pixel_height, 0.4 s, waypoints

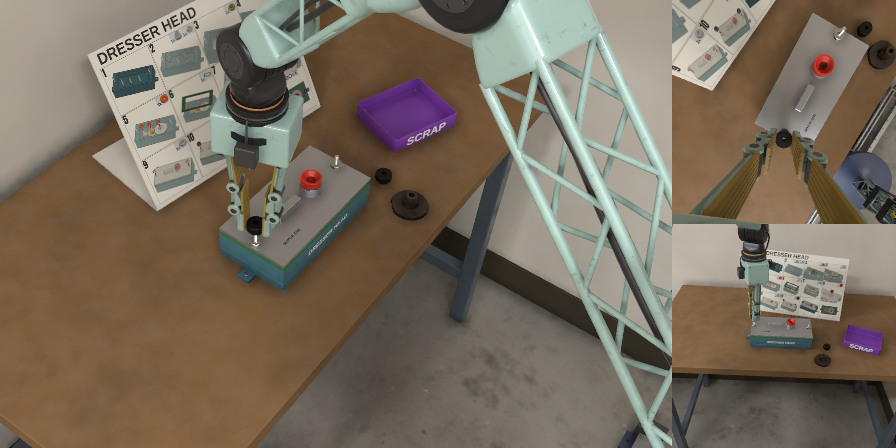R -50 1120 1012, 0 100 0, 97 0 -24, 28. Camera 1249, 5 74 67, 100 -7 0

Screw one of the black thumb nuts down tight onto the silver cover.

R255217128500500500489
